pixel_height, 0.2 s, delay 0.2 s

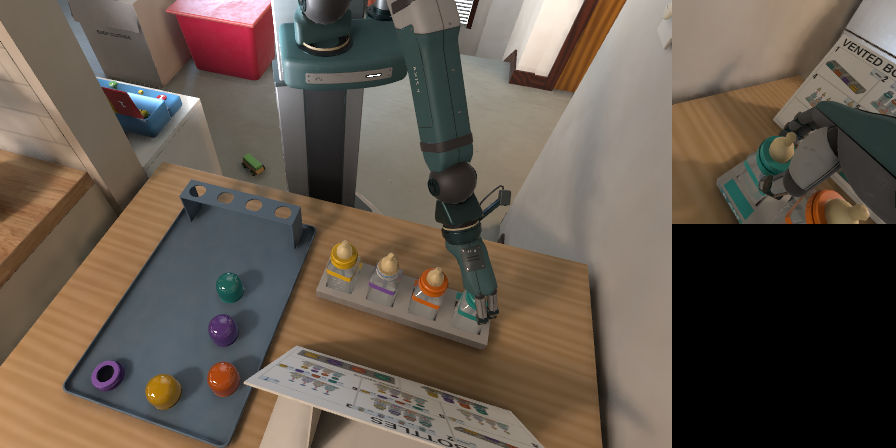R 280 685 349, 29 96 1, 6 -1 -100, 58, tips 15 10 124, 21 83 125, 4 83 125. Base. Camera 812, 1 80 60, 100 -2 0

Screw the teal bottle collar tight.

R481294127488444541497t500502500i500498500m500500500 B500500500
